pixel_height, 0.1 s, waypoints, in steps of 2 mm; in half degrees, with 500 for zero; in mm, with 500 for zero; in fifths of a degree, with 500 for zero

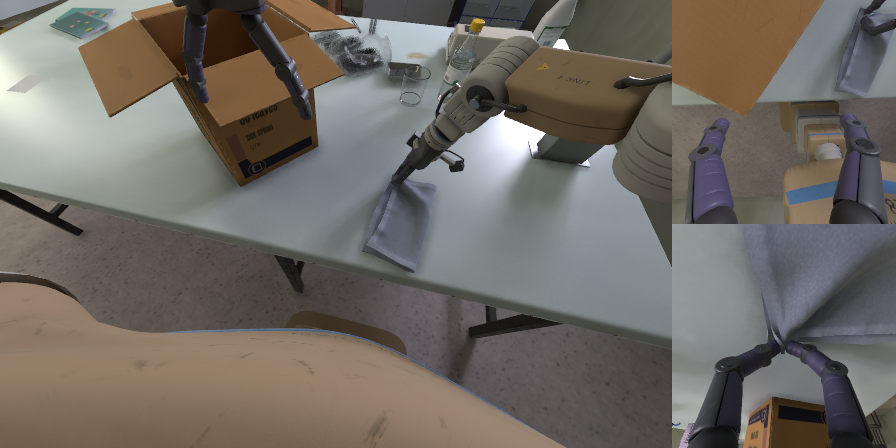R 155 468 407, -30 94 16, -48 0 -88, 2, tips 0 -10 144, 0 9 144. L -113 193 299, 0 100 0, 97 0 -24, 126, tips 0 75 146, 0 -74 147. Head 14 60. Camera 1256, 0 87 50, 100 0 0

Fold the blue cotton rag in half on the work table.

R395176392500502500498t500506497i500491496 L250100532
